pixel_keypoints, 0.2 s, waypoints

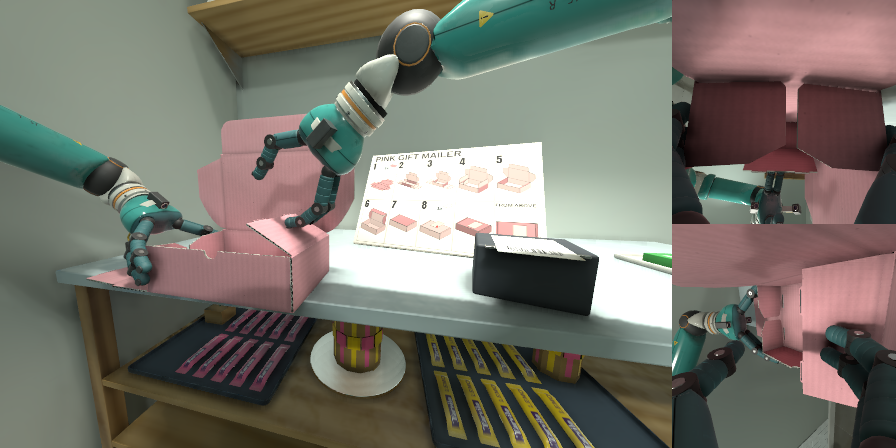R -84 -43 338, -70 57 43, 62 79 -5, 74, tips 0 -47 146, 12 46 146, -12 43 147. L -239 57 389, 79 61 -10, 23 -14 96, 126, tips 0 93 133, 12 -86 138, -12 -90 136. Base. Head 14 8. Camera 946, 0 -99 -14

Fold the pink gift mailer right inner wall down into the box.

R494374506422424505461498505t500500500i500500500m500501500 L314485500392532500322568500t500493505i500505503m500507504 B500500500
